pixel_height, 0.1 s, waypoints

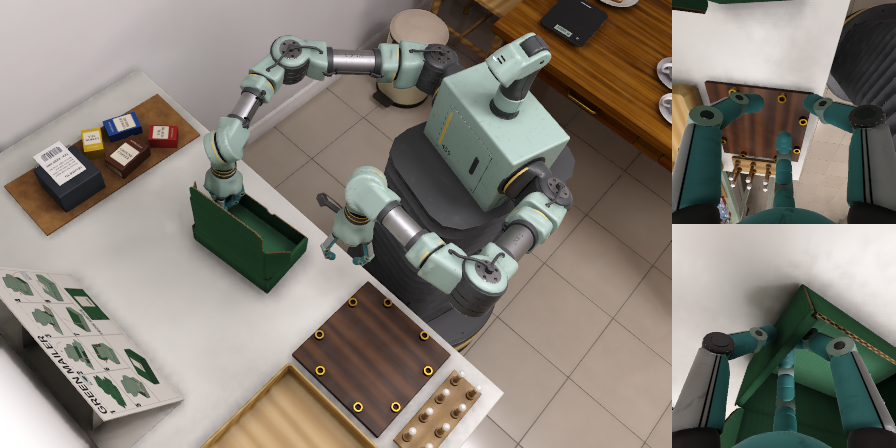R -122 1441 861, -3 100 -4, 82 0 -57, 10, tips 0 -17 146, 7 8 144, -8 8 143. L 170 1300 673, -5 100 -7, 14 8 99, 47, tips 0 31 146, 27 -16 147, -27 -16 147. Base. Camera 1489, 10 86 49, 99 -11 0

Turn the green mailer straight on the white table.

R223203048500501500543t500478501i525511503m477511503 L344250189500502500501t500500500i500500499m500500500 B500501500
